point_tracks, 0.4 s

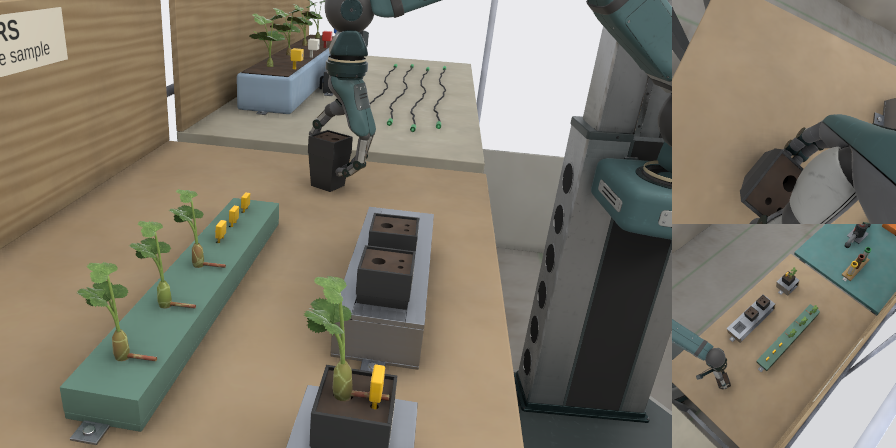R -8 -126 1034, -52 56 64, 61 77 -17, 67, tips 15 5 124, 21 87 125, 4 87 125. Base. Camera 1199, 5 -91 -41
0: (369.5, 100.6, 0.956)
1: (314.6, 130.0, 1.041)
2: (346.0, 168.4, 1.026)
3: (0.015, 0.005, 0.124)
4: (0.021, 0.087, 0.125)
5: (0.004, 0.087, 0.125)
base: (0.000, 0.000, 0.000)

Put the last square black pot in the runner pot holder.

0: (369.5, 99.7, 0.956)
1: (317.8, 133.2, 1.039)
2: (342.6, 163.5, 1.027)
3: (0.016, 0.024, 0.123)
4: (0.021, 0.075, 0.124)
5: (0.004, 0.080, 0.124)
